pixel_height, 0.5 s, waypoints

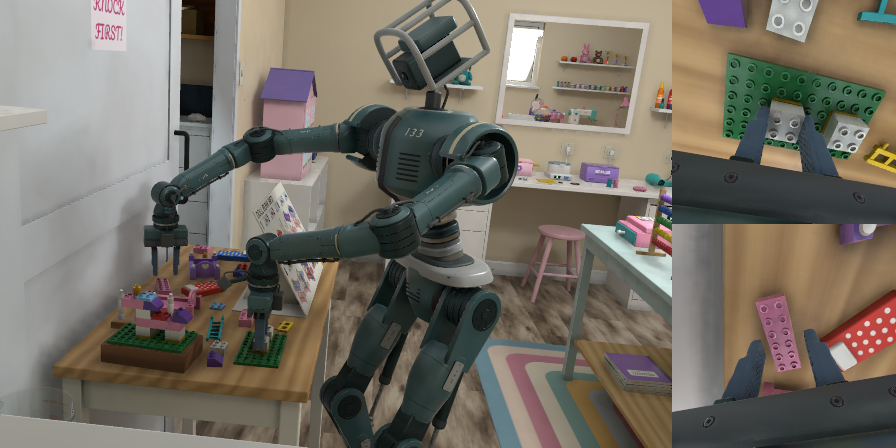R -415 581 1679, 0 100 0, 95 -1 32, 42. L -119 606 1332, 1 100 0, 5 0 100, 31. Base. Camera 638, 2 24 97, 100 -8 0

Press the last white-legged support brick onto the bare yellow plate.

R164270056500500500500 L260343024500500499470 B500500500
